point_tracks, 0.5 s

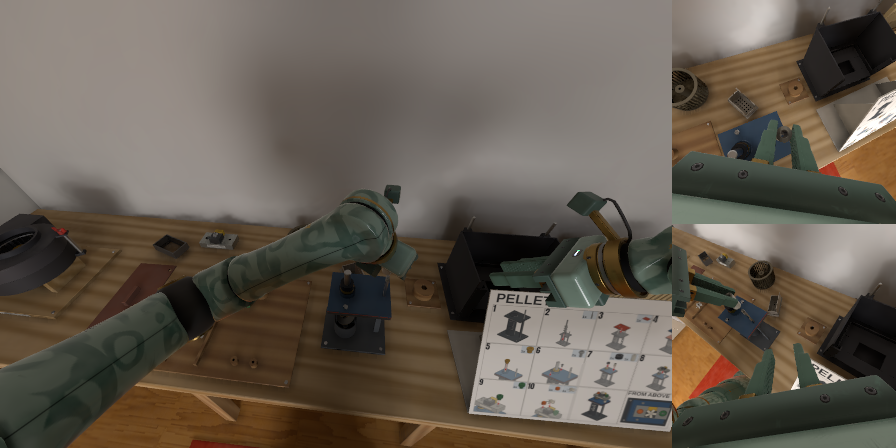R 283 82 429, -40 22 89, 79 -42 46, 27. L 106 72 505, 35 33 87, 76 45 -48, 19. Base. Camera 698, 0 -74 -67
0: (598.6, 267.7, 0.322)
1: (497.2, 279.5, 0.418)
2: (510.9, 265.3, 0.439)
10: (375.6, 243.5, 0.400)
11: (397.4, 264.8, 0.495)
12: (380.4, 254.6, 0.514)
base: (0.000, 0.000, 0.000)

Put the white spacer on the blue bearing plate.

0: (598.2, 267.7, 0.322)
1: (496.9, 279.5, 0.418)
2: (510.6, 265.3, 0.439)
10: (375.8, 246.3, 0.407)
11: (397.4, 266.8, 0.502)
12: (383.0, 257.6, 0.519)
